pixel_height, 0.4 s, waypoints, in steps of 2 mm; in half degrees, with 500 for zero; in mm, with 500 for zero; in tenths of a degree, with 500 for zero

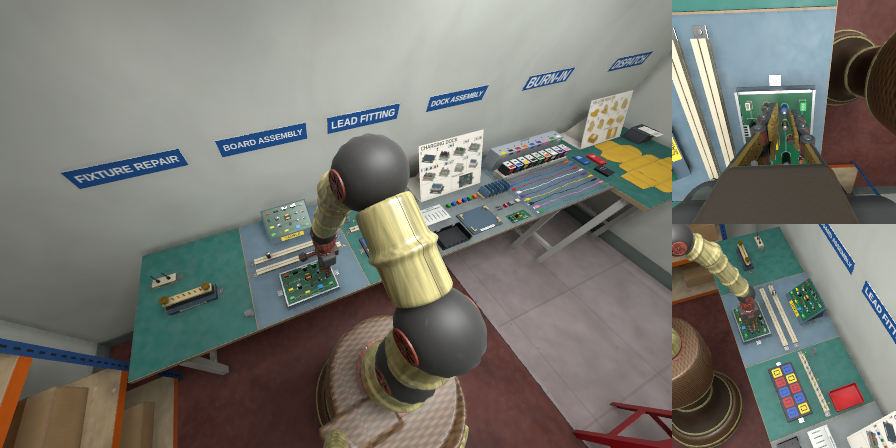R -37 865 421, 0 100 0, 39 0 -92, 18. Base. Camera 1745, 0 79 61, 100 0 0

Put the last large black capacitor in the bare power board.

R310263449500456500514 B500500500
